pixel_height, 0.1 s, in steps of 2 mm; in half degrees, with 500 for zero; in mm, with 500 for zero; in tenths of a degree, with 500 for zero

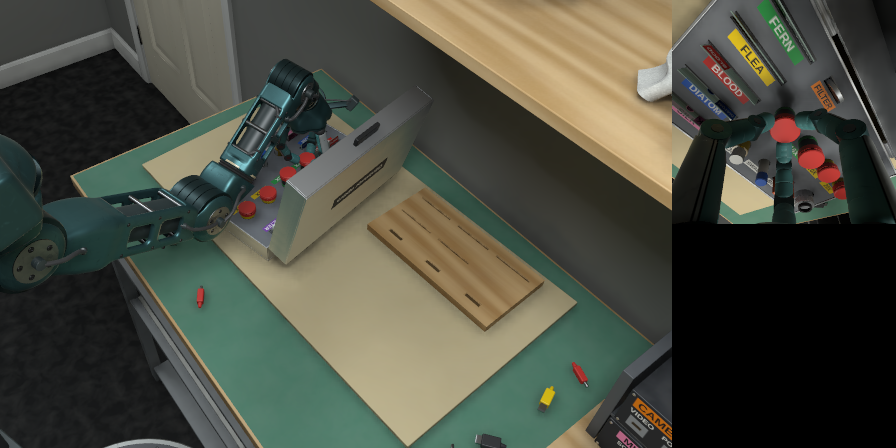R -44 956 1039, 1 100 0, -30 1 -95, 26, tips 0 -20 152, 19 11 152, -19 11 151. Base. Camera 1900, 1 75 67, 100 -1 0

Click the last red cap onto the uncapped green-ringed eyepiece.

R306159466500500500485t500521489i471485481m529485482 B500500500
